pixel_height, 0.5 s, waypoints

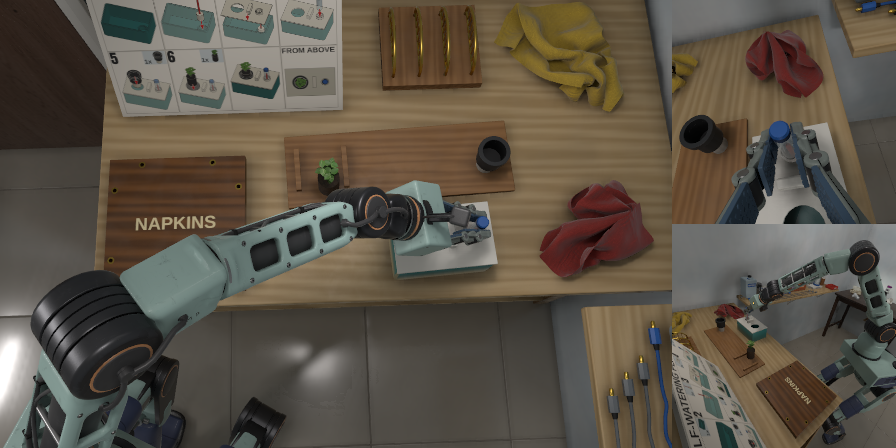R 225 966 243, 70 70 12, 16 0 -99, 18. Base. Camera 1105, 0 97 25, 100 0 0

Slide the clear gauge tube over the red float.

R474225134499500500495 B500500500
